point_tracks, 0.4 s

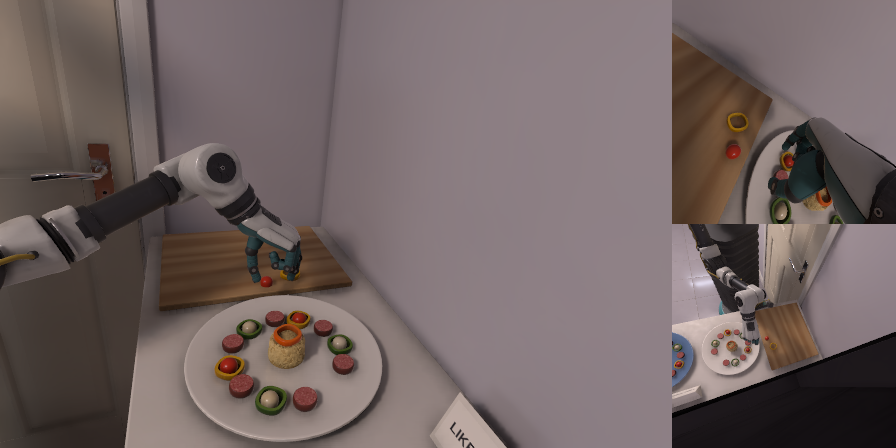R -111 91 664, -11 91 39, 96 0 29, 29, tips 15 16 124, 15 77 125, 6 43 74, -10 40 66, -21 39 59. Base. Camera 432, 11 -91 -39
0: (276.9, 212.2, 0.617)
1: (259.6, 274.2, 0.657)
2: (286.8, 273.0, 0.671)
3: (0.015, 0.016, 0.124)
4: (0.015, 0.077, 0.125)
5: (0.006, 0.043, 0.074)
6: (-0.010, 0.040, 0.066)
7: (-0.021, 0.039, 0.059)
base: (0.000, 0.000, 0.000)

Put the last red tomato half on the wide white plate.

0: (268.9, 204.7, 0.676)
1: (255.1, 261.2, 0.719)
2: (277.8, 261.9, 0.726)
3: (0.015, 0.019, 0.124)
4: (0.015, 0.075, 0.125)
